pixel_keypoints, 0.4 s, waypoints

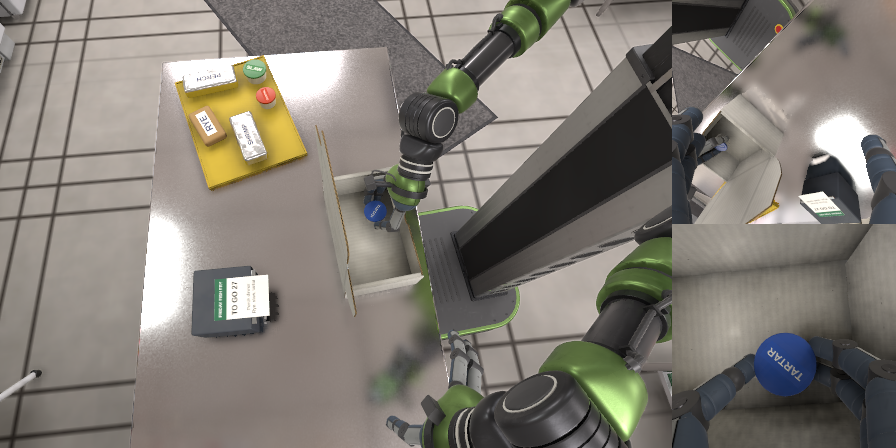R 86 -26 781, -37 39 84, -20 -92 34, 38, tips 0 -28 145, 12 28 147, -12 27 146. L 129 224 517, -2 0 100, -64 77 -2, 126, tips 0 75 145, 12 -74 147, -12 -74 147. Base. Camera 764, 1 -35 -94

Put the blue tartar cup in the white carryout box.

R568444518542504515535464517t500497500i500503500m500503500 L620807500
